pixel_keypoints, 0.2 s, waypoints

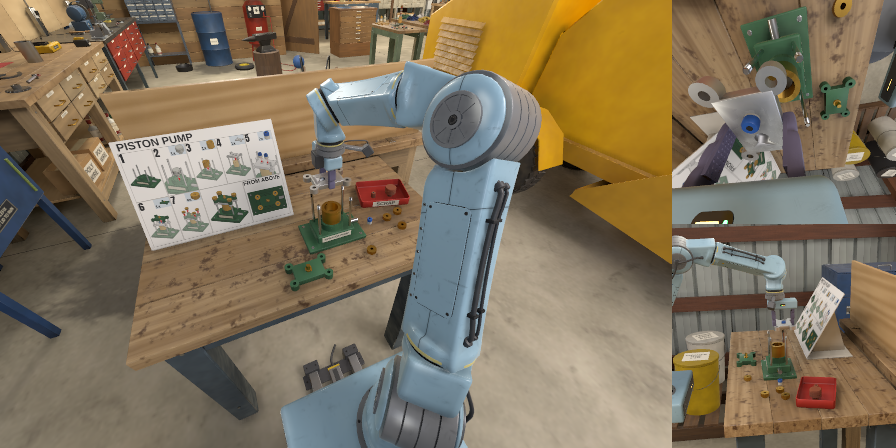R -13 -106 672, 0 72 69, 38 64 -67, 55. Base. Camera 572, 0 -73 -69

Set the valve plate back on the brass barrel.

R494376496491433491499452504 B500500500
